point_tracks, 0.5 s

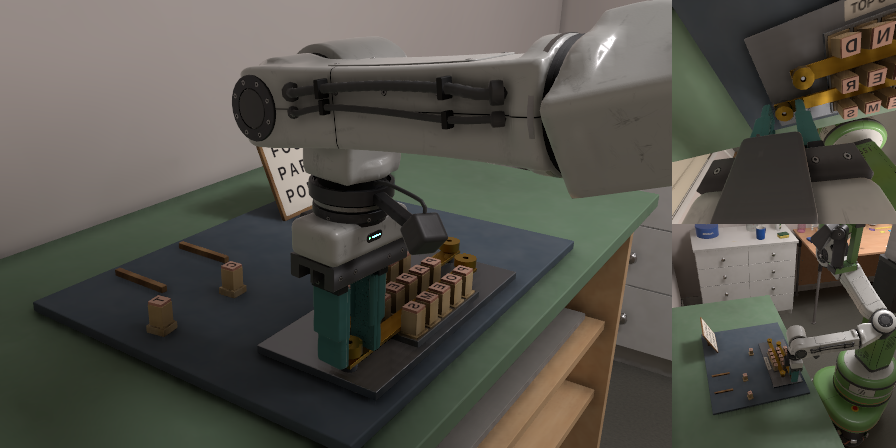R 12 104 654, 0 93 36, 68 -26 69, 32. Base. Camera 385, 0 -93 -36
0: (350.3, 213.1, 0.610)
1: (328.4, 351.9, 0.636)
2: (367.8, 329.8, 0.672)
base: (0.000, 0.000, 0.000)

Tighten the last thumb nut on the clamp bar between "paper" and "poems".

0: (350.2, 213.9, 0.610)
1: (358.2, 356.3, 0.631)
2: (339.0, 327.2, 0.677)
